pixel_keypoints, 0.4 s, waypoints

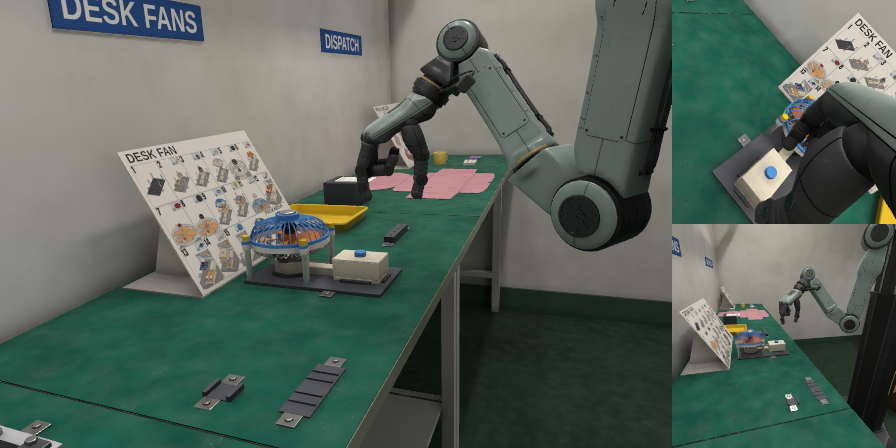R 96 -58 905, 5 97 25, -100 4 7, 43, tips 19 14 149, 19 99 150, 8 52 89, -14 49 79. Base. Camera 1156, -6 -97 -25

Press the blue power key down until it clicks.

R552343500579447499529450501t500482500i500517500m499499500r500500500 B500500500
